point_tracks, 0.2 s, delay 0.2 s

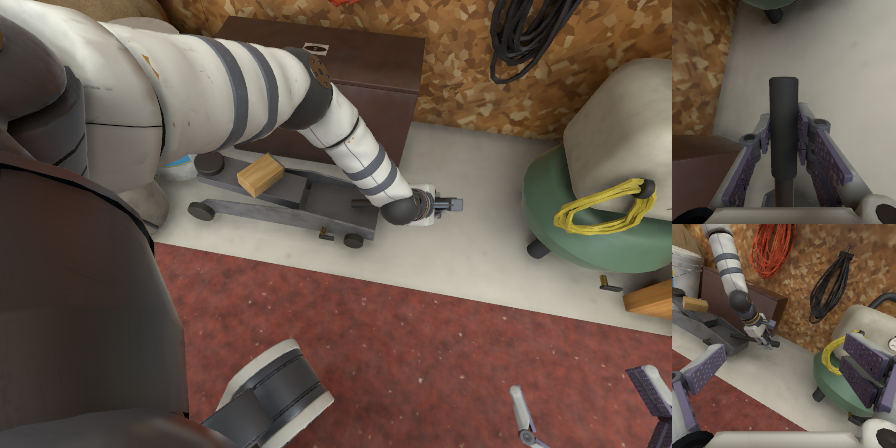R 280 181 371, -12 -84 54, 93 -28 -24, 120. L 232 -48 740, 53 -7 85, 0 100 8, 26. Camera 768, 0 -48 -88
0: (636.3, 510.4, 0.307)
1: (509.3, 385.3, 0.388)
2: (640.8, 365.4, 0.355)
10: (418.0, 203.5, 0.638)
11: (433.2, 212.3, 0.742)
12: (433.6, 192.6, 0.738)

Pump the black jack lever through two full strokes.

0: (636.3, 510.5, 0.307)
1: (509.2, 385.4, 0.388)
2: (640.7, 365.4, 0.355)
10: (426.4, 213.0, 0.664)
11: (430.8, 215.2, 0.776)
12: (431.9, 207.2, 0.774)
